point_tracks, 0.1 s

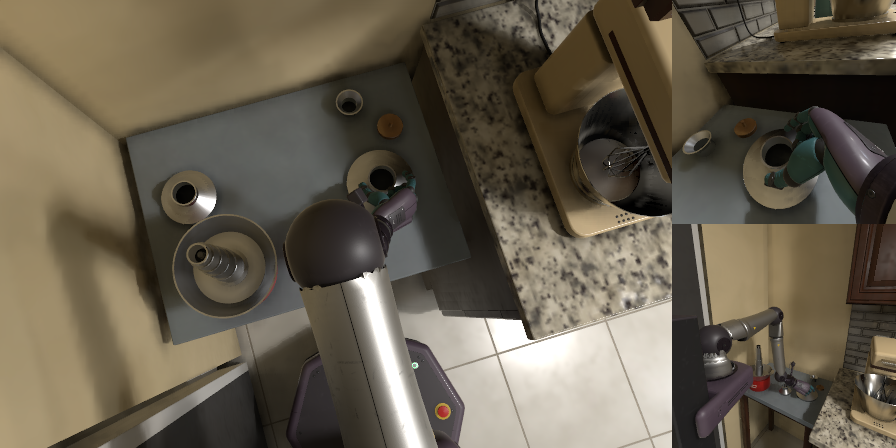R 101 -87 1001, -20 -53 83, 96 -28 5, 52, tips 15 1 125, 15 92 125, 6 44 75, -10 41 66, -21 39 59. Base. Camera 1803, 0 -17 -98
0: (402.7, 209.9, 0.902)
1: (367.5, 185.0, 1.000)
2: (401.3, 175.3, 1.003)
3: (0.015, 0.001, 0.125)
4: (0.015, 0.092, 0.125)
5: (0.006, 0.044, 0.075)
6: (-0.010, 0.041, 0.066)
7: (-0.021, 0.039, 0.059)
base: (0.000, 0.000, 0.000)

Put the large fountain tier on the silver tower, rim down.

0: (400.9, 208.0, 0.913)
1: (368.7, 182.8, 1.010)
2: (397.2, 174.7, 1.013)
3: (0.015, 0.006, 0.125)
4: (0.015, 0.086, 0.126)
5: (0.006, 0.044, 0.073)
6: (-0.010, 0.041, 0.065)
7: (-0.021, 0.039, 0.060)
